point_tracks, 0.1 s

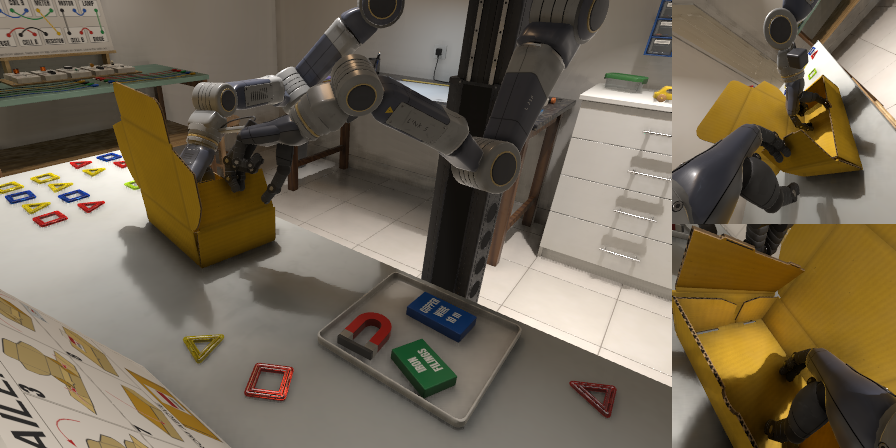R -274 -15 850, -2 89 46, -37 42 -83, 63, tips 14 5 124, 24 84 125, 7 82 124, -10 41 65, -21 39 58. L -137 -57 702, -34 91 24, 89 39 -23, 38, tips 15 -20 124, 24 -73 126, 6 -73 126, -10 -40 66, -21 -39 60. Base. Camera 1209, 3 -88 -47
0: (189.3, 158.0, 0.794)
1: (210.3, 207.5, 0.884)
2: (183.7, 224.5, 0.815)
3: (0.014, 0.005, 0.124)
4: (0.024, 0.084, 0.125)
5: (0.007, 0.082, 0.124)
6: (-0.010, 0.041, 0.065)
7: (-0.021, 0.039, 0.058)
10: (273.7, 117.4, 0.673)
11: (266.8, 194.7, 0.696)
12: (237.1, 181.7, 0.709)
13: (0.015, -0.020, 0.124)
14: (0.024, -0.073, 0.126)
15: (0.006, -0.073, 0.126)
16: (-0.010, -0.040, 0.066)
17: (-0.021, -0.039, 0.060)
base: (0.000, 0.000, 0.000)

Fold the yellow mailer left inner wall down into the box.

0: (190.4, 167.5, 0.803)
1: (211.8, 214.6, 0.894)
2: (186.5, 232.5, 0.828)
3: (0.015, 0.009, 0.124)
4: (0.024, 0.085, 0.125)
5: (0.006, 0.085, 0.125)
7: (-0.021, 0.040, 0.058)
10: (263.0, 122.2, 0.691)
11: (254.6, 197.1, 0.714)
12: (227.9, 183.2, 0.732)
14: (0.024, -0.074, 0.126)
